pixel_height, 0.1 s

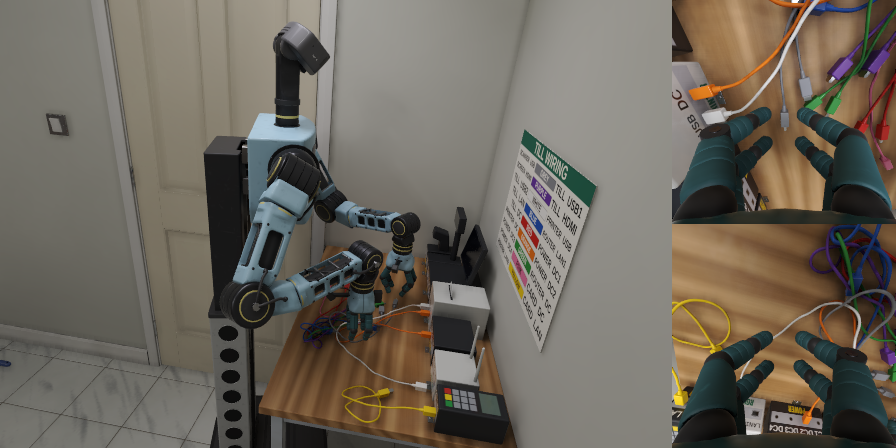R 99 700 875, 0 100 0, -9 0 100, 23, tips 19 -19 131, 19 20 131, -19 19 131, -19 -20 131. L 237 716 1114, 0 100 0, -93 0 37, 26, tips 18 21 131, 19 -21 131, -19 -21 131, -19 21 131. Base. Camera 798, 2 41 91, 100 -6 0

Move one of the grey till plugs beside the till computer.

R357330098500500500501t500499499i500501500m500500500r500500500 L395290072500499500501t500500500i500500500m500499500r500501500 B500500500
